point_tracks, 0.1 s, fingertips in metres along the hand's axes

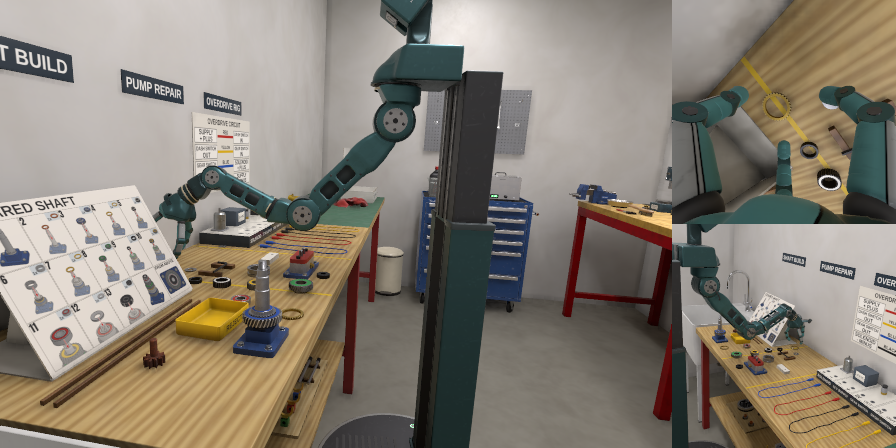R -475 67 1137, -33 93 19, 93 28 23, 90, tips 0 -53 153, 46 26 152, -46 27 152. Base. Camera 381, 4 -98 -19
0: (178.3, 207.1, 1.115)
1: (147.4, 241.3, 1.124)
2: (187.1, 251.8, 1.150)
3 thumb: (0.000, -0.053, 0.153)
4 index: (0.046, 0.026, 0.152)
5 middle: (-0.046, 0.027, 0.152)
base: (0.000, 0.000, 0.000)

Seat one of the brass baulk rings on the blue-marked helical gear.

0: (176.5, 208.2, 1.113)
1: (146.4, 243.2, 1.123)
2: (186.2, 252.8, 1.148)
3 thumb: (0.000, -0.052, 0.153)
4 index: (0.045, 0.026, 0.152)
5 middle: (-0.045, 0.025, 0.152)
